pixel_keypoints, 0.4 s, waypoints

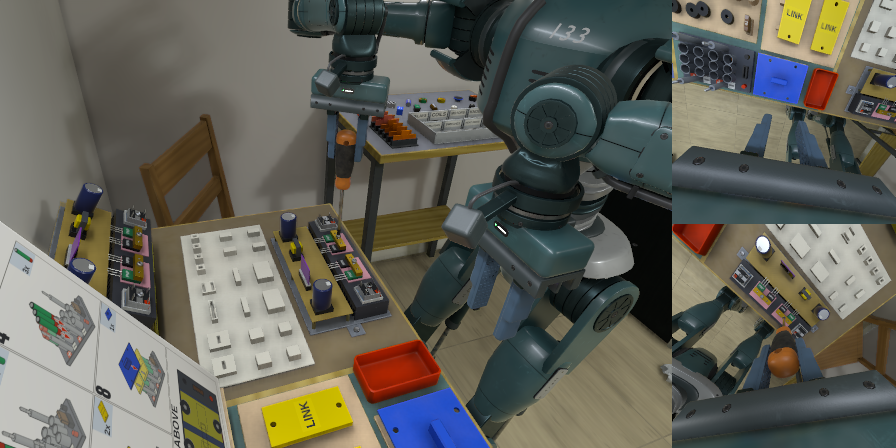R 16 -118 731, -6 82 57, -98 -17 13, 32. L 158 88 456, -6 83 56, -35 -54 76, 34. Base. Camera 534, 6 -83 -56

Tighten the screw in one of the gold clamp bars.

R513281504514400488502385517 L688480502637602501670657502 B500500500
